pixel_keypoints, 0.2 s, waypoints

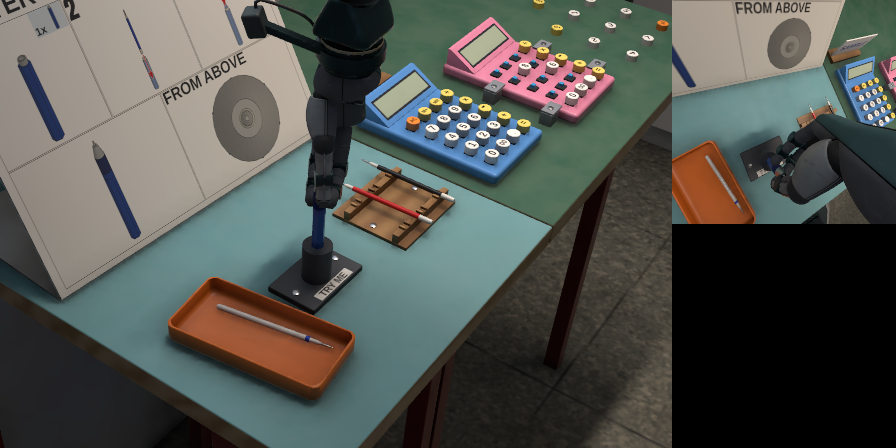R -16 -30 1018, -15 99 5, 10 -3 99, 6, tips 10 35 123, 24 58 125, 4 54 124. Camera 735, 5 -77 -63

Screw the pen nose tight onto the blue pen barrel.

R532285493481451505489454497t508518494i497488494m501495498
